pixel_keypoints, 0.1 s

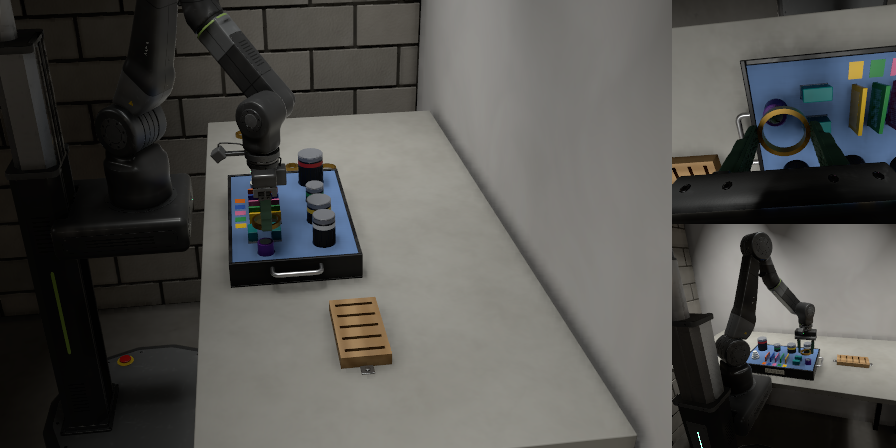R -144 -14 1621, 1 88 48, -12 -47 87, 59. Base. Camera 903, -1 -87 -49

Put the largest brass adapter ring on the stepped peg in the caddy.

R425388527428477529427455523 B500500500
